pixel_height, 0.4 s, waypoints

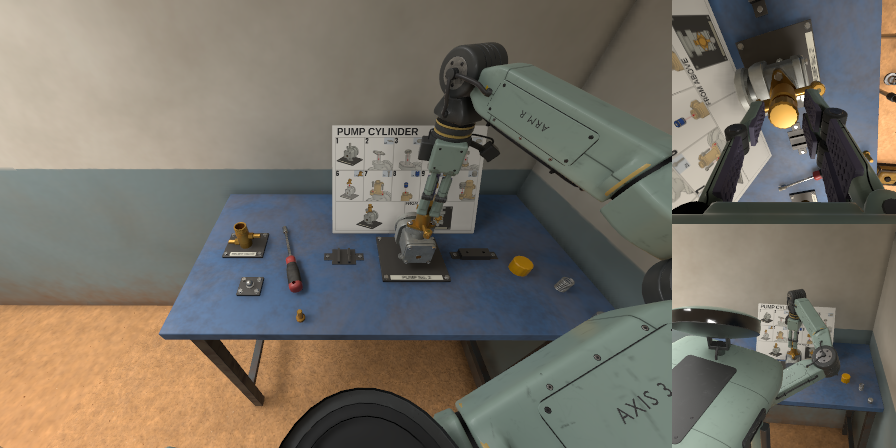R 203 335 428, 0 100 0, -27 0 -96, 39. Base. Camera 533, 0 69 73, 100 0 0

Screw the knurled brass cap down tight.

R429200199500398500500 B500500500
